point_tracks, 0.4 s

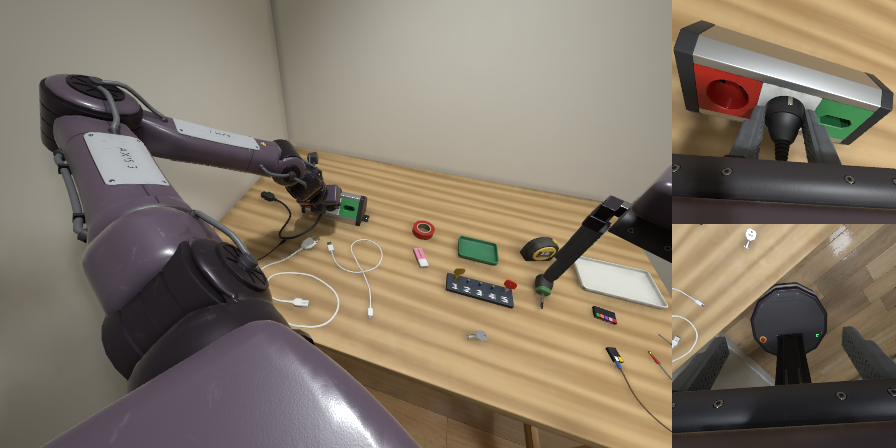R 259 80 236, 0 71 71, 59 57 -57, 110. L -19 -57 804, 27 18 95, 96 1 -27, 35. Camera 585, 0 -71 -70
0: (794.9, 213.1, 0.152)
1: (552.1, 265.0, 0.273)
2: (737.5, 380.6, 0.199)
10: (315.2, 192.3, 0.690)
11: (337.7, 203.7, 0.796)
12: (320.0, 203.8, 0.811)

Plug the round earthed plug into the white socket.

0: (788.6, 210.9, 0.154)
1: (551.0, 263.6, 0.276)
2: (733.9, 377.2, 0.201)
10: (316.1, 192.3, 0.699)
11: (336.6, 203.4, 0.807)
12: (322.2, 203.5, 0.819)
